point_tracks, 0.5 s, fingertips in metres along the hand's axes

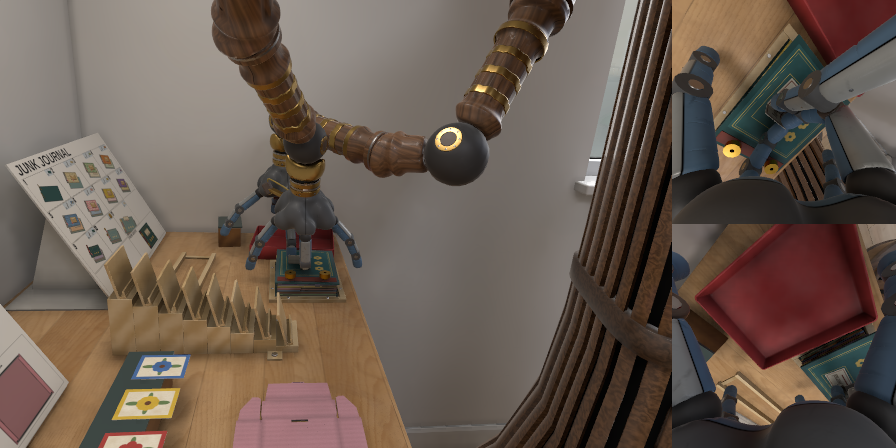R -133 26 1146, -8 93 36, 25 37 -89, 195, tips 0 -137 159, 138 0 162, 0 138 162, -138 0 162. L -69 85 1008, -4 84 54, -8 -54 84, 0, tips 0 9 161, 116 0 177, 0 -6 159, -116 0 176. Base. Camera 434, 6 -95 -30
0: (283.1, 187.4, 1.102)
1: (275.2, 217.9, 1.242)
2: (288.2, 252.4, 1.050)
3 thumb: (0.000, -0.137, 0.159)
4 index: (0.138, 0.000, 0.162)
5 middle: (0.000, 0.138, 0.162)
6 ring: (-0.138, 0.000, 0.162)
10: (303.8, 215.1, 0.943)
11: (303.3, 259.1, 1.016)
12: (303.5, 264.8, 0.999)
13 thumb: (0.000, 0.009, 0.161)
14 index: (0.116, 0.000, 0.177)
15 middle: (0.000, -0.006, 0.159)
16 ring: (-0.116, 0.000, 0.176)
base: (0.000, 0.000, 0.000)

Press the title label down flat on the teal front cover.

0: (284.2, 190.3, 1.107)
1: (277.0, 220.6, 1.247)
2: (288.7, 255.2, 1.053)
3 thumb: (0.000, -0.137, 0.158)
10: (304.3, 215.5, 0.943)
11: (303.7, 259.4, 1.016)
12: (304.0, 265.1, 1.000)
13 thumb: (0.000, -0.002, 0.153)
14 index: (0.116, 0.000, 0.176)
15 middle: (-0.001, 0.012, 0.143)
